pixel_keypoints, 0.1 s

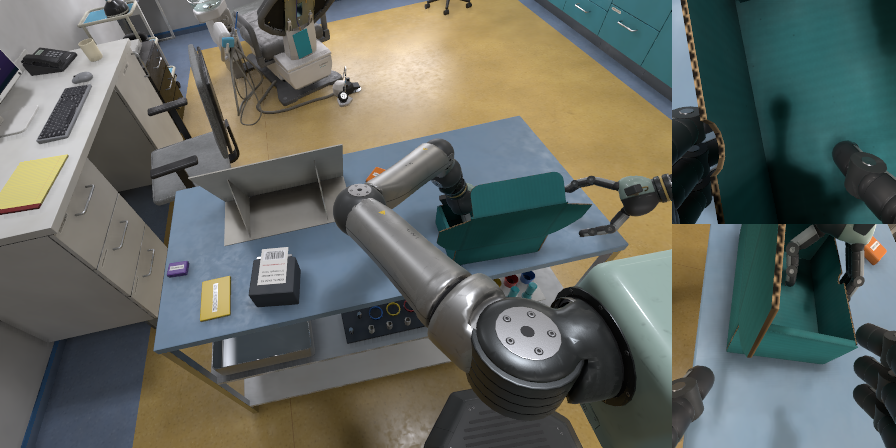R 598 -35 891, -69 26 67, -19 -97 18, 95, tips 0 -58 145, 23 55 147, 0 55 147, -23 56 147. L 400 -21 1056, 56 45 69, -13 88 -47, 65, tips 0 42 145, 23 -41 146, 0 -40 147, -23 -40 147. Base. Camera 893, -13 -61 -78

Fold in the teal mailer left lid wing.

R801454501748513500732442502t500499500i500500500m500500500r500500500 L622463509636514510635472511t500502501i500501500m500500500r500500500 B500500500
